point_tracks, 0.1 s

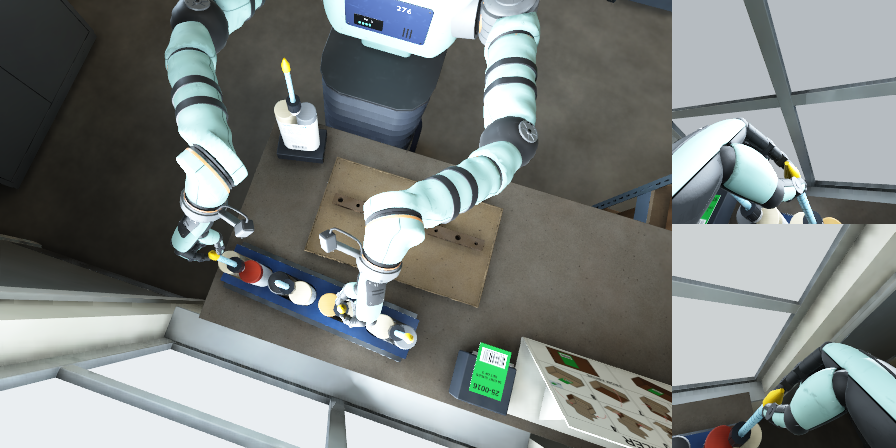R -213 51 673, 19 42 89, -90 44 -2, 5, tips 13 26 104, 13 49 105, 5 38 53. L 12 141 653, -45 28 85, -25 -95 18, 4, tips 14 -27 104, 13 -50 105, 6 -37 53. Base. Camera 1061, 0 -21 -98
0: (171.2, 223.5, 0.567)
1: (216.8, 249.6, 0.674)
2: (203.8, 256.0, 0.673)
3: (0.013, 0.026, 0.104)
4: (0.013, 0.049, 0.105)
5: (0.005, 0.038, 0.053)
10: (382.0, 299.3, 0.552)
11: (340.2, 300.8, 0.655)
12: (343.9, 314.9, 0.651)
13: (0.014, -0.027, 0.104)
14: (0.013, -0.050, 0.105)
15: (0.006, -0.037, 0.053)
base: (0.000, 0.000, 0.000)

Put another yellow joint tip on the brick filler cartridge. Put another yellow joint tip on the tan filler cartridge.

0: (171.6, 223.5, 0.567)
1: (215.9, 250.2, 0.674)
2: (205.3, 255.5, 0.673)
3: (0.014, 0.037, 0.101)
4: (0.015, 0.039, 0.101)
10: (381.6, 299.3, 0.553)
11: (340.2, 301.8, 0.657)
12: (343.3, 313.7, 0.653)
13: (0.015, -0.039, 0.100)
14: (0.015, -0.038, 0.101)
15: (0.005, -0.038, 0.053)
